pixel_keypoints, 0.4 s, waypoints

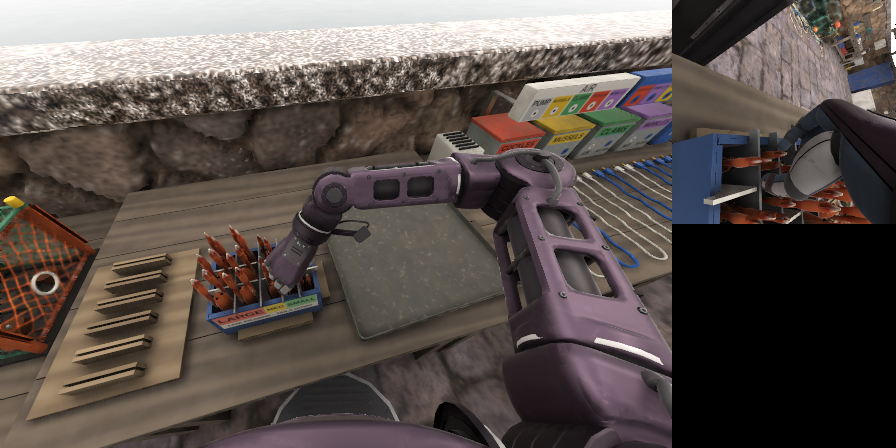R -88 107 430, -30 49 82, -45 68 -57, 18, tips 12 18 105, 13 60 106, 6 37 61, -8 34 55, -18 33 49. Base. Head -1 50. Camera 520, 0 -64 -77

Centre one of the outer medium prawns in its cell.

R470528377464556413450586400t500501500i500500500m500500500r500500500l500500500 B500500500
